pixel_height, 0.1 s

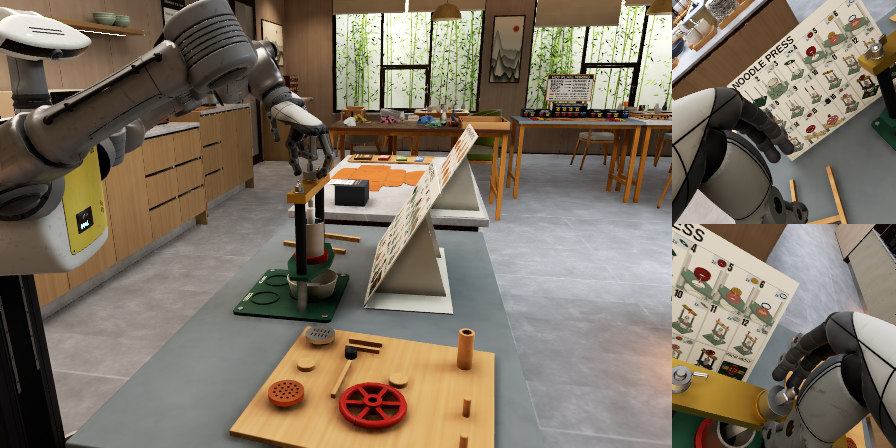R -57 196 1048, 0 100 0, 90 0 -44, 40, tips 14 22 134, 26 79 135, 7 79 135, -11 44 70. L -129 160 1339, 0 100 0, -98 0 21, 49, tips 13 -18 134, 25 -83 136, 7 -84 135, -11 -43 71. Base. Camera 492, 0 29 96, 100 1 0

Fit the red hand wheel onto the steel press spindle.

R309160316500500500499t500500500i500500500m500500500r500500500 L287136332500500500499t500501500i500500500m500500500r500499500 B500500500
